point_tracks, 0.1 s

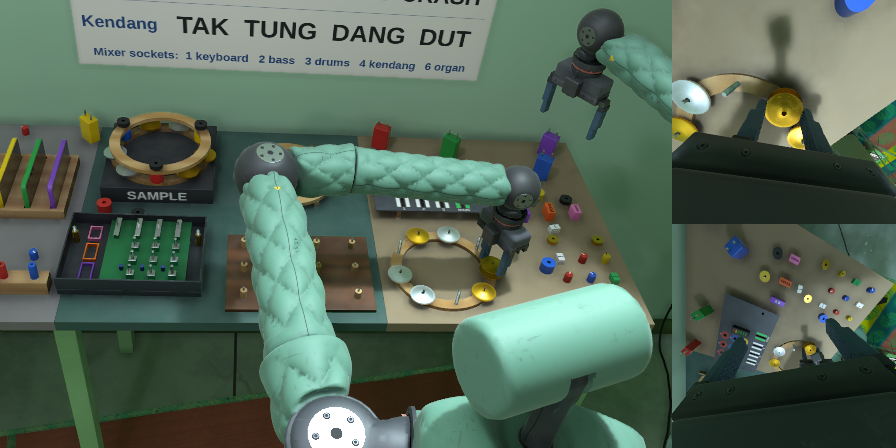R 495 -223 1634, -10 73 67, 66 56 -51, 110. L 338 82 1648, -10 73 67, 50 62 -61, 47. Base. Camera 1166, 10 -74 -67
0: (585.0, 69.9, 1.554)
1: (543.0, 104.2, 1.668)
2: (592.4, 133.8, 1.601)
10: (506.0, 219.8, 1.567)
11: (502.1, 271.2, 1.628)
12: (482.6, 250.9, 1.668)
base: (0.000, 0.000, 0.000)

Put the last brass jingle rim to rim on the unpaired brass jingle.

0: (585.1, 69.9, 1.554)
1: (543.0, 104.2, 1.668)
2: (592.4, 133.8, 1.602)
10: (505.7, 221.5, 1.571)
11: (501.3, 272.2, 1.632)
12: (483.0, 253.1, 1.670)
